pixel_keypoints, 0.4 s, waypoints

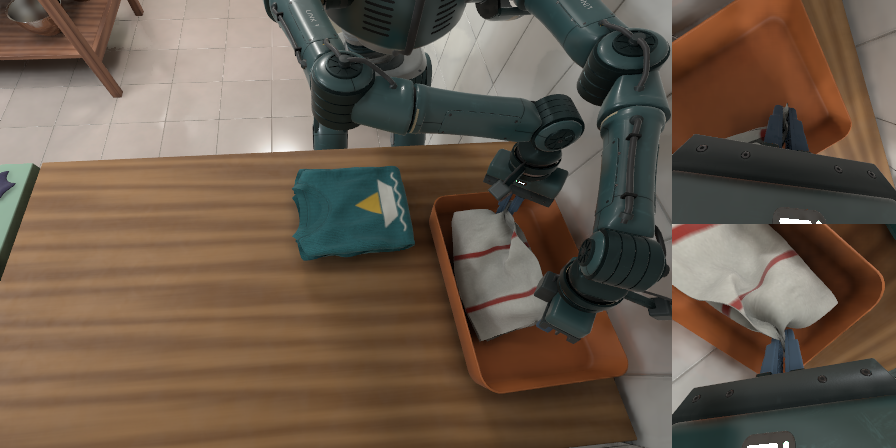R 331 -27 625, 12 55 83, -80 -44 41, 5. L 356 164 542, 12 58 80, -59 69 -41, 6. Base. Camera 665, 3 -41 -91

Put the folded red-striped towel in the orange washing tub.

R694435577680494566671488563 L743608589713653577717639570 B500500500
